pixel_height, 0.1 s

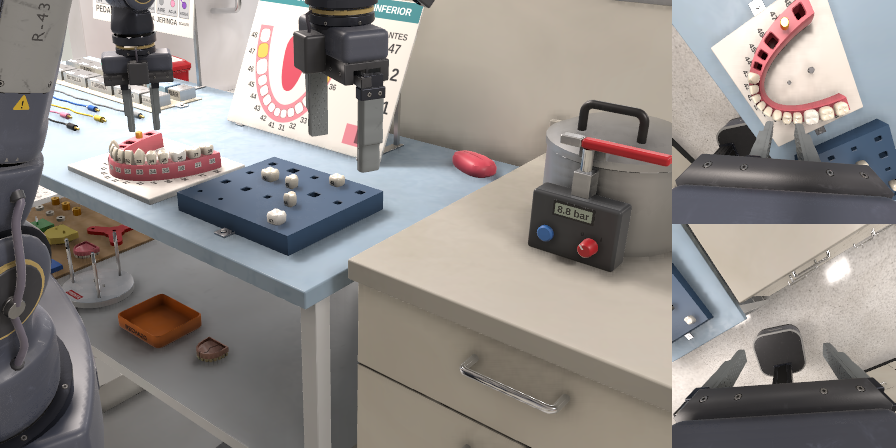R 4 258 761, 0 100 1, 42 1 -91, 110. L -330 399 1275, 0 100 0, 97 0 25, 30. Base. Camera 511, 0 42 91, 100 1 0

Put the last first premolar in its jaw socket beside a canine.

R341139253500500500500 L169128112500486500500 B500500500
